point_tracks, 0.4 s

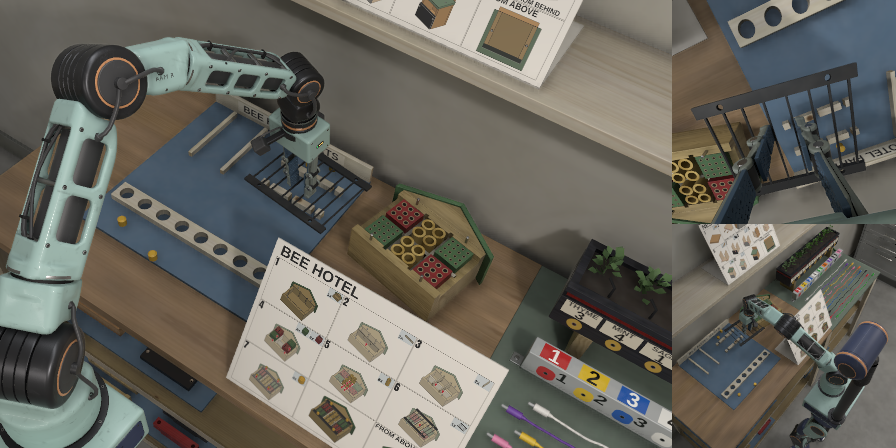R -67 -82 1387, -2 54 84, -77 -55 34, 31. Base. Camera 1201, 9 -62 -78
0: (299.0, 141.5, 1.286)
1: (310.2, 187.8, 1.378)
2: (290.7, 174.0, 1.395)
base: (0.000, 0.000, 0.000)

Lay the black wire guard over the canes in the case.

0: (350.3, 157.3, 1.272)
1: (355.4, 202.4, 1.365)
2: (339.8, 190.7, 1.379)
